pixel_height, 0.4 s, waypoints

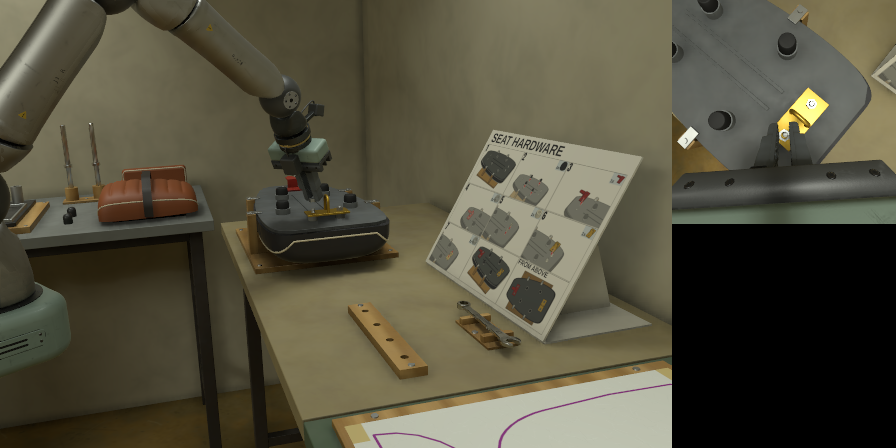R -57 263 1292, 21 90 39, 87 1 -50, 12. Base. Camera 418, -1 25 97, 100 4 0

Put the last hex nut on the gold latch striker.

R312197147500501500488 B500500500
